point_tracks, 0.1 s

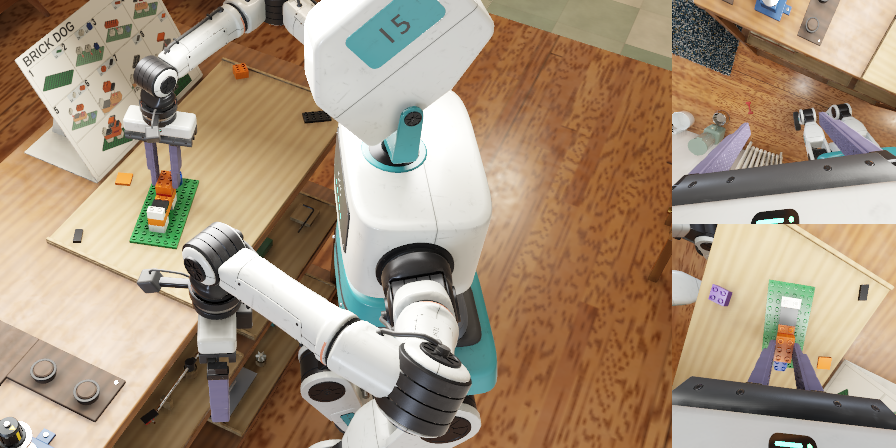R -342 -90 1759, -7 67 73, -99 -14 4, 30. L -164 210 1245, -7 67 74, -8 -74 67, 128. Base. Camera 1338, 7 -67 -74
0: (160.5, 133.4, 1.671)
1: (177.3, 179.9, 1.758)
2: (152.8, 176.4, 1.760)
10: (217.2, 320.4, 1.157)
11: (220.2, 327.5, 1.295)
12: (219.6, 416.2, 1.196)
base: (0.000, 0.000, 0.000)

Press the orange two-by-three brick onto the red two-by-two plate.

0: (160.5, 133.5, 1.671)
1: (180.3, 180.3, 1.758)
2: (149.8, 176.1, 1.760)
10: (216.7, 320.1, 1.157)
11: (219.8, 327.3, 1.295)
12: (219.1, 415.9, 1.196)
